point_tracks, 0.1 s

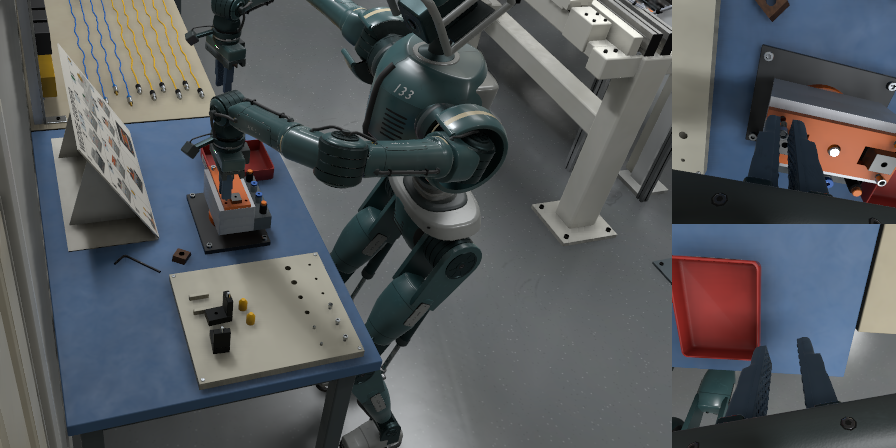R -277 -344 1871, -14 75 64, -60 -58 55, 24. L -237 -71 1625, -13 75 65, -35 -65 68, 9. Base. Camera 1155, 13 -75 -65
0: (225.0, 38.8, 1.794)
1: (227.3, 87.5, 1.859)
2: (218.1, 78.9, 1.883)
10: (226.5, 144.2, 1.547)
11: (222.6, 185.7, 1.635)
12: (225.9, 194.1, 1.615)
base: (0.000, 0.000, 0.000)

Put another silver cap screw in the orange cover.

0: (224.9, 39.0, 1.794)
1: (227.2, 87.6, 1.859)
2: (218.0, 79.1, 1.883)
10: (227.2, 144.9, 1.549)
11: (222.9, 188.1, 1.633)
12: (225.2, 193.9, 1.619)
